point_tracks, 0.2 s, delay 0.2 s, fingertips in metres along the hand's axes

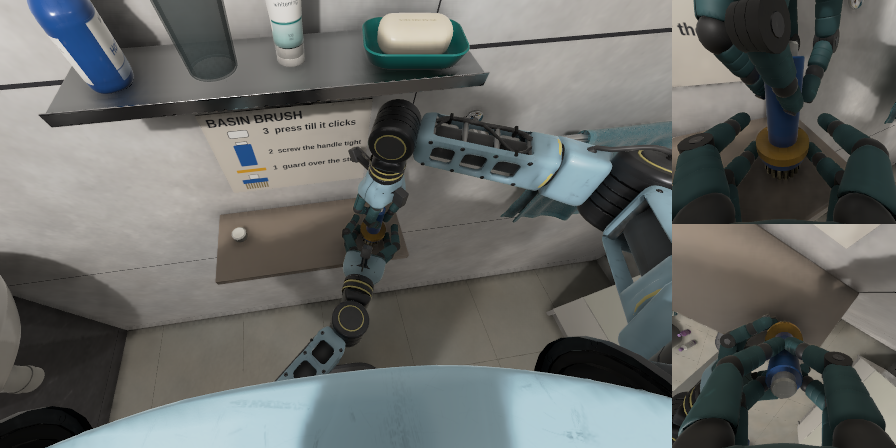R 84 -19 601, 0 51 86, 79 -52 32, 0, tips 19 -6 129, 19 7 131, -19 13 130, -19 -12 131. L 84 13 643, 28 -76 59, 96 24 -14, 70, tips 19 43 131, 19 -43 132, -19 -32 134, -19 29 132. Base. Camera 1504, 0 -51 -86
0: (383.4, 176.5, 0.498)
1: (371.3, 216.3, 0.597)
2: (378.4, 211.4, 0.604)
3 thumb: (0.019, -0.006, 0.129)
4 index: (0.019, 0.007, 0.131)
5 middle: (-0.019, 0.013, 0.130)
6 ring: (-0.019, -0.012, 0.131)
10: (360.3, 274.8, 0.572)
11: (392.1, 233.7, 0.636)
12: (353.2, 223.9, 0.649)
13 thumb: (0.019, 0.043, 0.131)
14 index: (0.019, -0.043, 0.132)
15 middle: (-0.019, -0.032, 0.134)
16 ring: (-0.019, 0.029, 0.132)
base: (0.000, 0.000, 0.000)

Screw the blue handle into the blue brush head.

0: (383.6, 176.4, 0.497)
1: (369.1, 217.5, 0.595)
2: (380.6, 209.6, 0.605)
3 thumb: (0.018, -0.016, 0.131)
4 index: (0.019, 0.016, 0.131)
5 middle: (-0.019, 0.016, 0.131)
6 ring: (-0.019, -0.016, 0.130)
10: (360.3, 274.9, 0.572)
11: (392.2, 233.8, 0.636)
12: (353.1, 224.0, 0.649)
15 middle: (-0.019, -0.016, 0.131)
16 ring: (-0.019, 0.016, 0.130)
